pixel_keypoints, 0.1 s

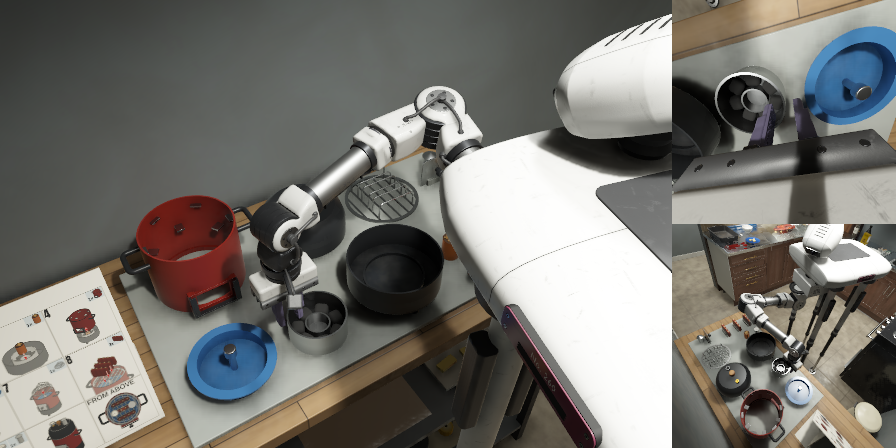R -87 168 1066, 4 73 68, -85 38 -36, 26. Base. Camera 956, -3 -74 -68

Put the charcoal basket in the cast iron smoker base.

R446568502464625501442641501 B500500500
